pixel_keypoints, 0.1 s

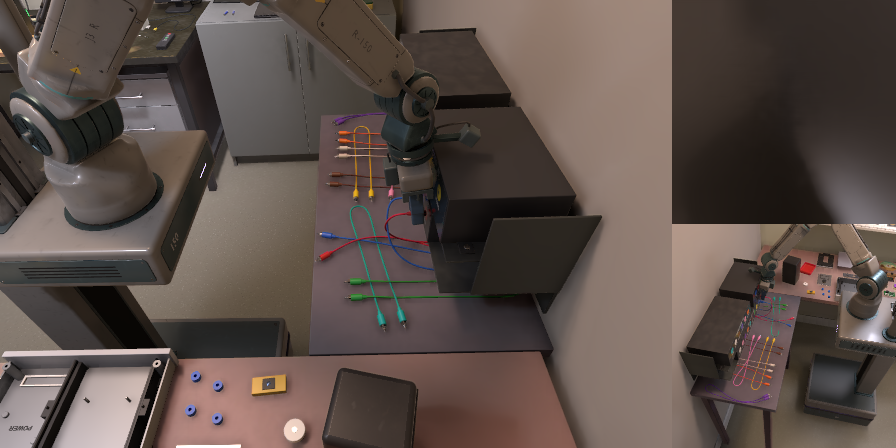R 140 -23 716, 20 70 69, 0 70 -71, 25. Base. Camera 1427, -4 -71 -70

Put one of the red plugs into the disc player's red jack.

R573396501576464503580493498 B500500500
